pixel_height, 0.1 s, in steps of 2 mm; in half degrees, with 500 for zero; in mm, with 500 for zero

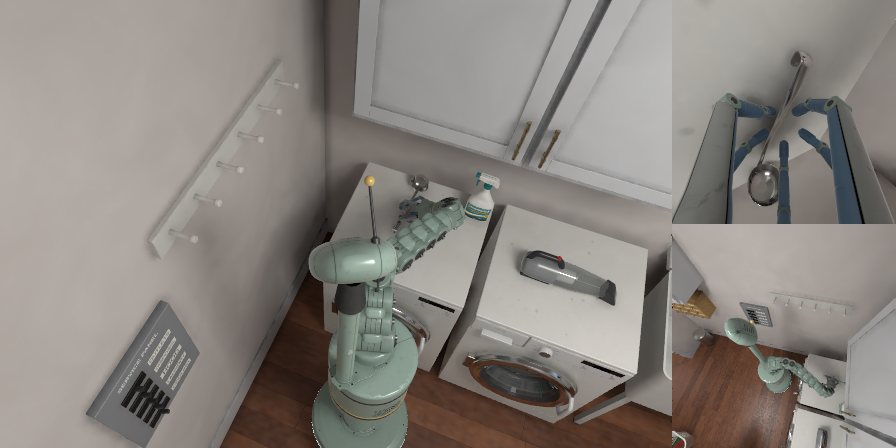R 319 1799 1236, -43 77 47, -23 -60 77, 47, tips 0 -30 191, 28 -9 191, 17 24 191, -17 24 191, -28 -9 191. Camera 1840, 1 84 55, 100 -1 0

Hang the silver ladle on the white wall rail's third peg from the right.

R404212018500500500501t500500500i500500500m500500500r500500500l500500500
